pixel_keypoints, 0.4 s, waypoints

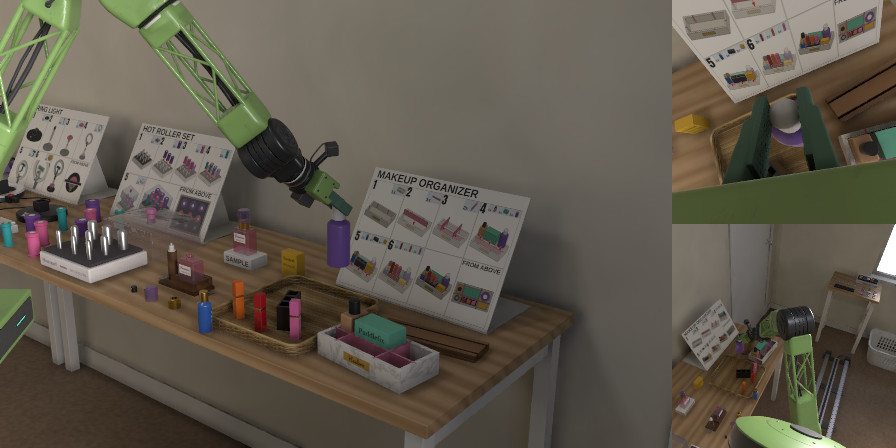R 17 -29 1701, 60 47 65, 62 24 -75, 25. Base. Camera 745, 0 -95 -31

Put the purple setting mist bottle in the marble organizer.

R508460427543504423550508433 B500500500
